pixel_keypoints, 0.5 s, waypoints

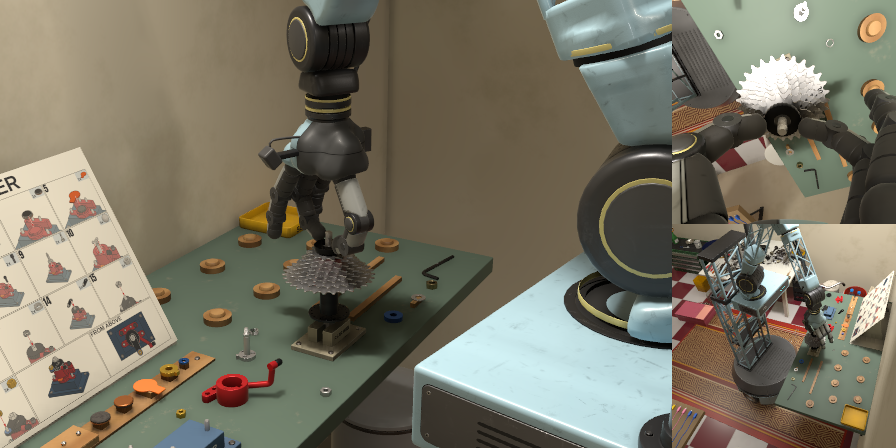R -10 25 1227, 0 93 36, -55 -30 78, 32, tips 0 -30 159, 30 95 176, 0 25 160, -30 94 176. Camera 618, 0 -93 -36

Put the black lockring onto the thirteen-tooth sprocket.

R491401499490535502495520496t500513493i500500500m500479489r500500500
